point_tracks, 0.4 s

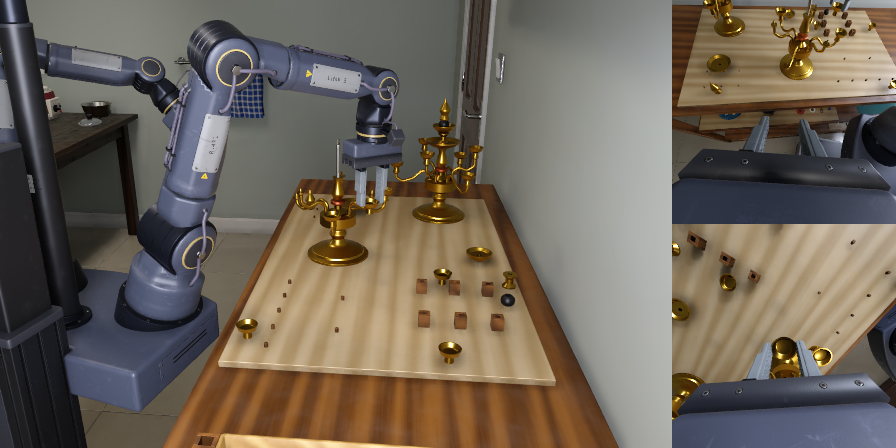R 69 -52 1222, -2 93 38, -87 17 -47, 34. L -289 -178 1434, 66 74 11, -25 35 -90, 42. Base. Camera 581, 0 -93 -36
0: (372.2, 138.5, 1.177)
1: (380.6, 195.0, 1.235)
2: (357.9, 198.9, 1.210)
10: (177.7, 108.7, 1.422)
11: (206.8, 150.8, 1.406)
12: (218.3, 144.4, 1.463)
base: (0.000, 0.000, 0.000)

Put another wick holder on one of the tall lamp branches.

0: (379.2, 117.5, 1.217)
1: (379.5, 174.0, 1.268)
2: (371.6, 175.3, 1.259)
base: (0.000, 0.000, 0.001)
